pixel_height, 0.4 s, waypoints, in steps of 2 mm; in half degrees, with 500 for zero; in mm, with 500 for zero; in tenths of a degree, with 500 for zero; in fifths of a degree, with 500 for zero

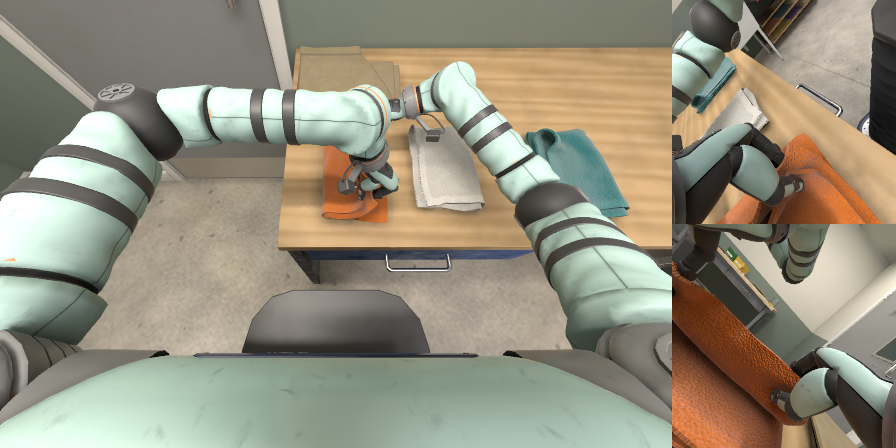R 59 430 400, -43 90 0, -90 -43 1, 2, tips 15 37 102, 18 53 107, 2 51 106. L 71 431 233, -29 96 0, -96 -29 1, 1, tips 14 -23 104, 18 -37 104, 4 -37 104. Base. Head 0 57. Camera 1285, 0 93 37, 100 0 0

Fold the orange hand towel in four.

R360136426500500500498t504529481i498469484m502486492 L369197426500500500499t504462480i495523484m502511492 B500500500 E499500
